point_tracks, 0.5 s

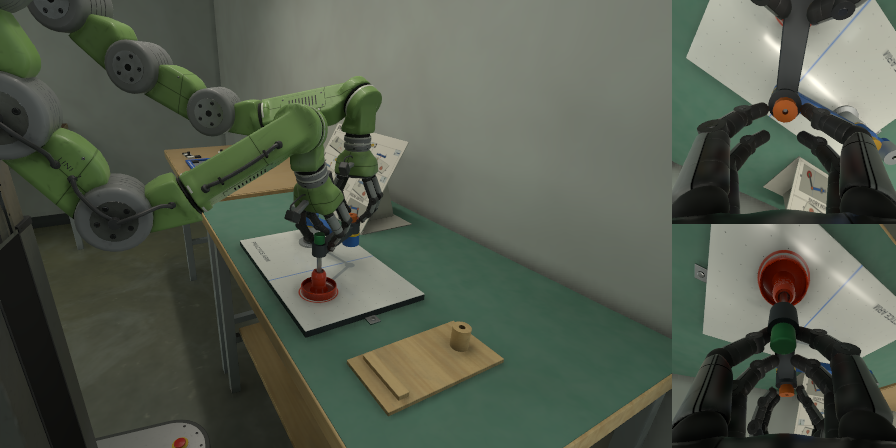R -17 28 804, 17 74 65, -86 -21 46, 19, tips 19 -17 147, 18 18 147, -18 15 146, -18 -14 146. L 44 -27 902, -2 92 38, -92 -17 37, 35, tips 19 26 147, 18 -25 146, -18 -25 147, -18 24 146. Base. Camera 461, 2 -93 -38
0: (315.2, 190.9, 0.726)
1: (334.8, 238.7, 0.795)
2: (318.8, 234.4, 0.814)
3: (0.019, -0.017, 0.147)
4: (0.018, 0.018, 0.147)
5: (-0.018, 0.015, 0.146)
6: (-0.018, -0.014, 0.146)
10: (355.8, 161.0, 0.857)
11: (343.2, 209.7, 0.912)
12: (365.0, 213.3, 0.892)
13: (0.019, 0.026, 0.147)
14: (0.018, -0.025, 0.146)
15: (-0.018, -0.025, 0.147)
16: (-0.018, 0.024, 0.146)
base: (0.000, 0.000, 0.000)

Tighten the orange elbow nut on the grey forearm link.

0: (315.1, 190.4, 0.724)
1: (332.0, 237.3, 0.797)
2: (322.1, 234.6, 0.809)
3: (0.019, 0.009, 0.135)
4: (0.018, -0.020, 0.128)
5: (-0.018, -0.023, 0.119)
6: (-0.019, 0.022, 0.123)
10: (348.2, 161.1, 0.856)
11: (338.7, 213.4, 0.890)
12: (354.1, 210.0, 0.913)
13: (0.019, 0.020, 0.147)
14: (0.018, -0.020, 0.146)
15: (-0.018, -0.020, 0.147)
16: (-0.018, 0.019, 0.146)
